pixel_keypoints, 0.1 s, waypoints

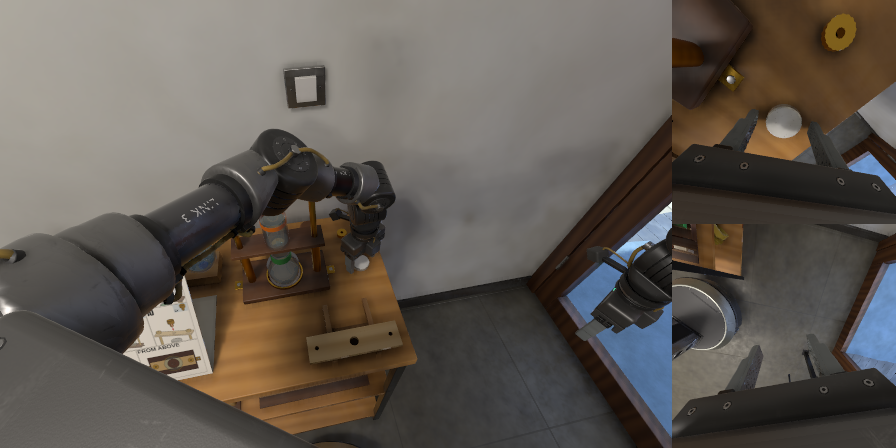R 519 200 649, 0 65 76, 81 -45 38, 62. L 67 98 874, 0 65 76, 75 -50 43, 70. Base. Head 21 49. Camera 746, 0 -65 -76

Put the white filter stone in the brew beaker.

R796605500744665500764631500 L527512501535539501512566502 E497500
